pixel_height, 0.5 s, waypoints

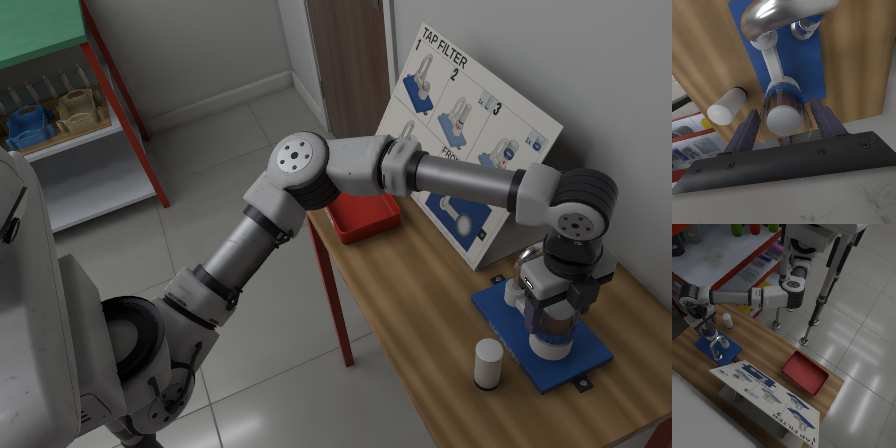R 218 715 460, 1 100 0, 94 -1 33, 70. Camera 840, -10 72 68, 99 14 0

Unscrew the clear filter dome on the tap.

R556313124501638501500
